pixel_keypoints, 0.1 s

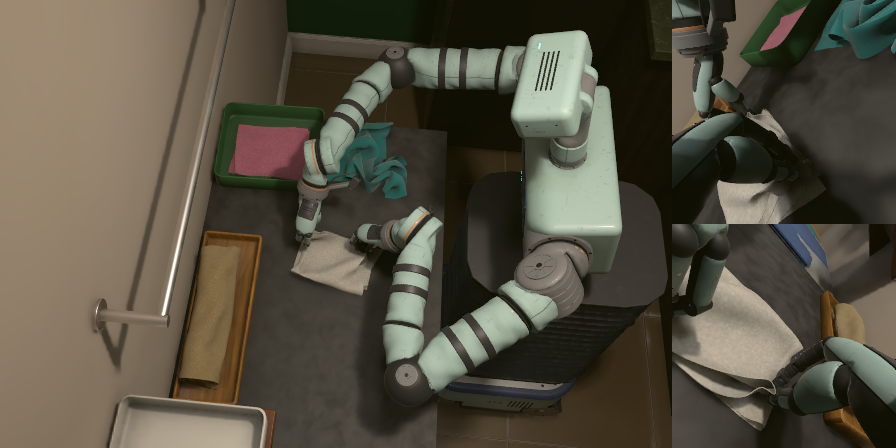R -62 29 1622, -7 45 89, -35 82 -45, 0, tips 13 38 104, 18 49 105, 3 35 104. L 72 52 1612, -1 47 88, 93 33 -16, 0, tips 13 -39 105, 18 -50 106, 4 -50 105. Base. Camera 1471, 2 -46 -89

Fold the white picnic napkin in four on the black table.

R473478501473507502468526499t501487500i500509500m499519501 L536495500541539499526531500t500515500i500493499m500492501
